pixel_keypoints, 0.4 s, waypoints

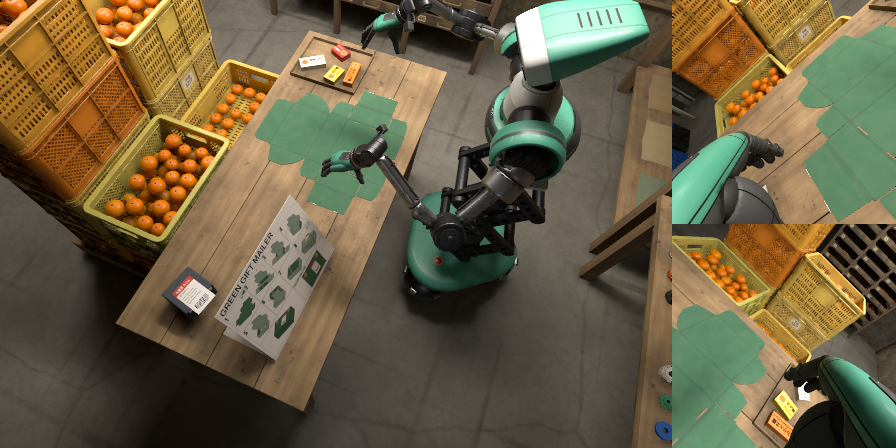R 155 -608 1516, -1 46 89, -97 -22 10, 96, tips 15 -12 123, 21 106 124, 4 106 125, -13 107 122, -28 104 102. L 29 -159 1412, 5 49 87, 89 37 -26, 96, tips 15 12 123, 21 -106 124, 4 -106 125, -12 -107 122, -28 -104 102. Base. Camera 1409, 1 -46 -89

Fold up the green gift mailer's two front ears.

R547192500 L515402547527451538508416551 B500500500
